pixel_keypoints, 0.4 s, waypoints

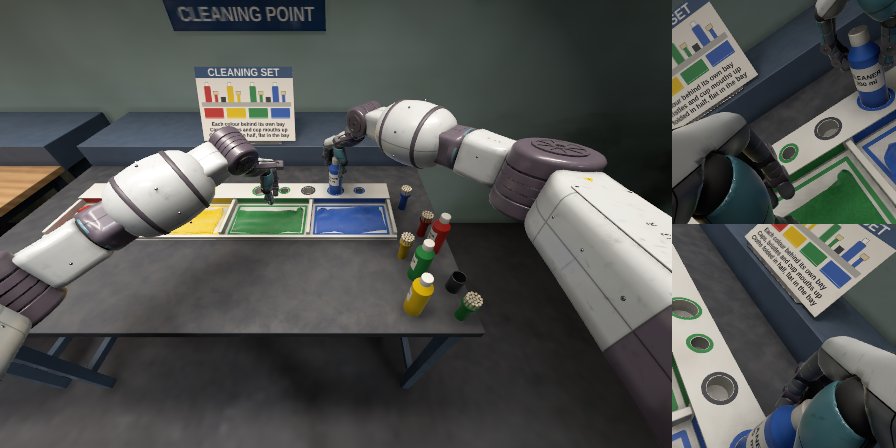R -2 -201 895, -1 70 72, -57 -59 57, 42, tips 21 27 153, 30 89 154, 6 89 154. L -211 -94 788, 0 70 72, 1 72 -70, 19, tips 21 -38 154, 30 -78 155, 6 -78 155. Base. Head 0 46. Camera 634, 0 -70 -72

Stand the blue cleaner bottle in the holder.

R499378510502426514495418504t501515497i499488498m500495499 L427408500t500500500i500500500m500500500 B500500500 E500500
